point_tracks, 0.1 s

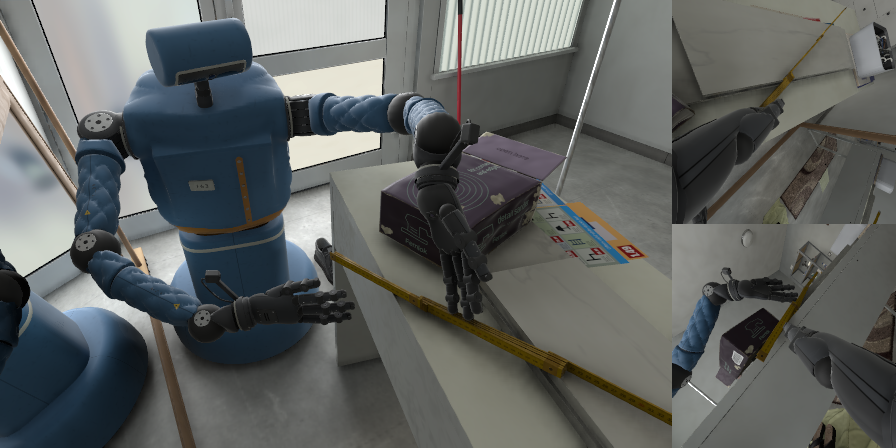R -44 105 859, 64 -49 59, 75 25 -61, 29, tips 58 103 74, 33 143 96, 6 153 101, -22 144 97. L 121 65 587, -58 67 -47, -65 -73 -23, 26, tips 58 -103 74, 33 -138 102, 6 -152 101, -22 -144 97. Camera 1264, -2 -82 -57
0: (268.9, 313.1, 0.789)
1: (304.4, 272.0, 0.874)
2: (321.9, 279.9, 0.844)
3: (0.058, 0.103, 0.074)
4: (0.033, 0.143, 0.096)
5: (0.006, 0.153, 0.101)
6: (-0.022, 0.144, 0.097)
10: (462.8, 213.2, 0.643)
11: (413.3, 259.0, 0.582)
12: (433.5, 282.6, 0.592)
13: (0.058, -0.103, 0.074)
14: (0.033, -0.138, 0.102)
15: (0.006, -0.152, 0.101)
16: (-0.022, -0.144, 0.097)

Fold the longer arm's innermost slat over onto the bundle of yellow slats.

0: (269.5, 313.1, 0.790)
1: (304.8, 272.0, 0.875)
2: (322.3, 279.8, 0.845)
4: (0.033, 0.142, 0.097)
6: (-0.022, 0.144, 0.098)
10: (464.1, 215.6, 0.645)
11: (414.3, 261.1, 0.584)
12: (434.5, 285.0, 0.595)
13: (0.057, -0.103, 0.074)
14: (0.033, -0.142, 0.097)
15: (0.006, -0.153, 0.101)
16: (-0.021, -0.147, 0.093)
